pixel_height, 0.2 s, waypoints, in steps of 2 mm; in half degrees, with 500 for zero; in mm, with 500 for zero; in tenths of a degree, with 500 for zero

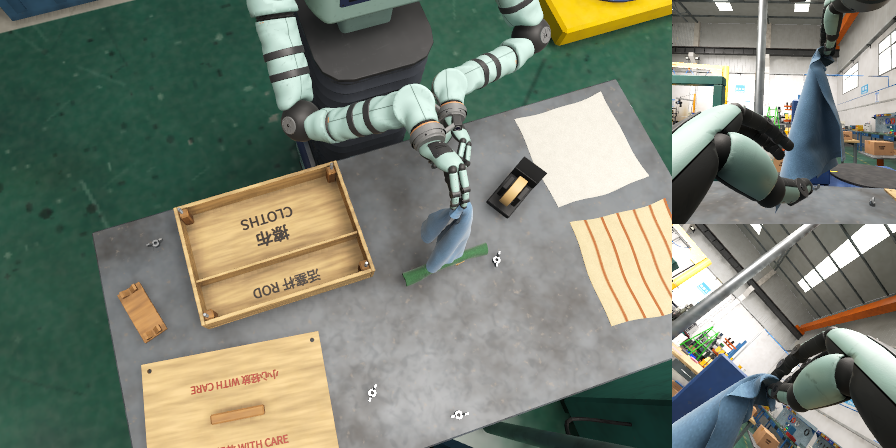R 224 839 314, 25 53 -81, 16 -85 -50, 0, tips 13 38 103, 18 50 104, 3 39 104. L 244 1013 462, -42 39 -82, -59 57 57, 32, tips 13 -17 104, 17 -62 105, 3 -62 105. Base. Camera 2091, 1 95 31, 100 -1 0

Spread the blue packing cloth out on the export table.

R452189626500512500500t501507497i500496499m500499499 L438172544494493527501t500501500i500500500m500500500 B500500500
